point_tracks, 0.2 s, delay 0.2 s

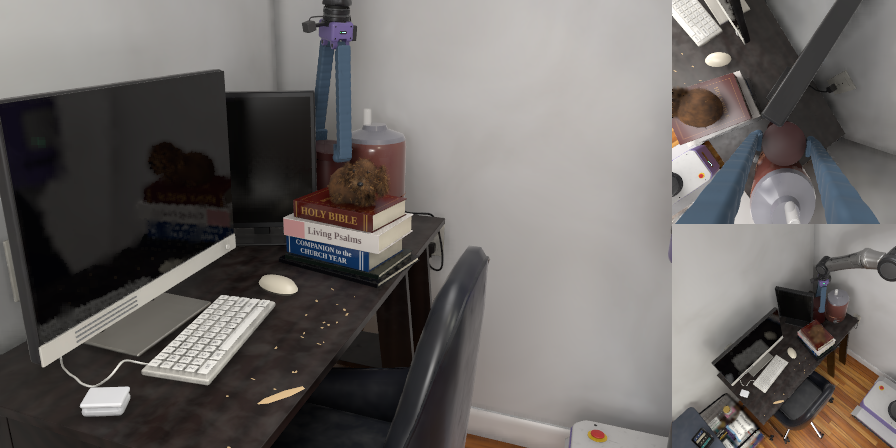R -15 -203 1584, -5 90 43, -46 -41 79, 111. Camera 1270, -1 -95 -32
0: (331.3, 98.1, 1.532)
1: (341.0, 152.2, 1.532)
2: (318.0, 136.7, 1.636)

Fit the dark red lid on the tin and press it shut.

0: (330.4, 99.7, 1.540)
1: (338.9, 152.9, 1.544)
2: (318.1, 138.7, 1.639)
